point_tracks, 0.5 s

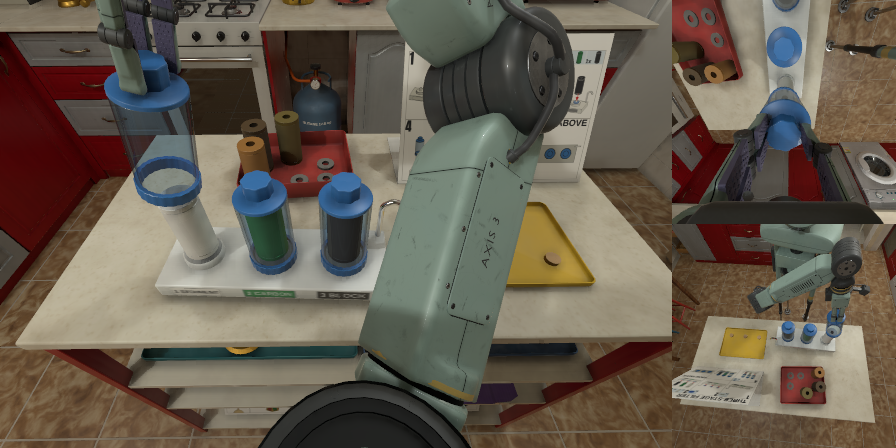R -185 -157 296, -25 61 75, -4 77 -64, 40. Base. Head 13 48. Camera 472, 0 -67 -74
0: (102.7, -122.5, 0.206)
1: (155.0, 46.6, 0.316)
2: (127.4, 73.7, 0.277)
base: (0.000, 0.000, 0.000)
head: (0.221, 0.838)

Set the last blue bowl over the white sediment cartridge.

0: (90.4, -79.9, 0.224)
1: (150.2, 71.0, 0.331)
2: (128.4, 94.1, 0.298)
head: (0.218, 0.836)
